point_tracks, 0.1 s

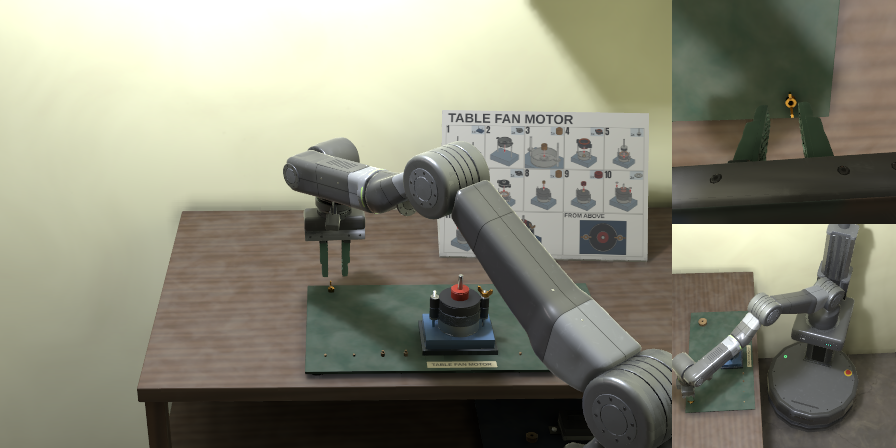R -2 85 2117, 1 89 46, -100 3 -5, 26. Camera 1965, 0 -89 -46
0: (333.4, 211.4, 2.062)
1: (346.0, 267.6, 2.118)
2: (321.7, 268.4, 2.116)

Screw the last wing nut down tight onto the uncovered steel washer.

0: (329.3, 216.4, 2.071)
1: (342.1, 272.1, 2.128)
2: (317.9, 273.3, 2.124)
